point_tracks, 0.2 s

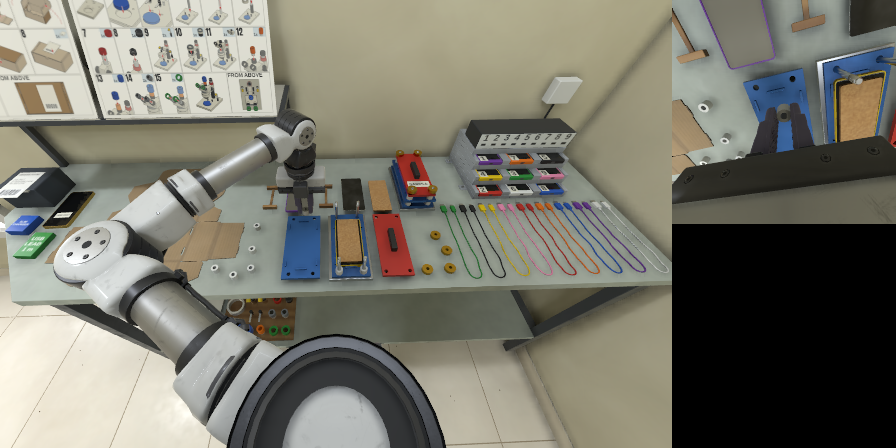R -82 -42 670, 0 65 76, 100 -2 2, 17. Base. Head 0 50. Camera 575, 0 -64 -77
0: (299.7, 170.8, 0.579)
1: (297.4, 207.2, 0.670)
2: (311.3, 206.9, 0.670)
base: (0.000, 0.000, 0.000)
head: (0.003, 0.873)

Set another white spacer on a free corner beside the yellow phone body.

0: (319.4, 160.1, 0.573)
1: (316.0, 198.2, 0.664)
2: (327.1, 198.0, 0.665)
head: (0.006, 0.872)
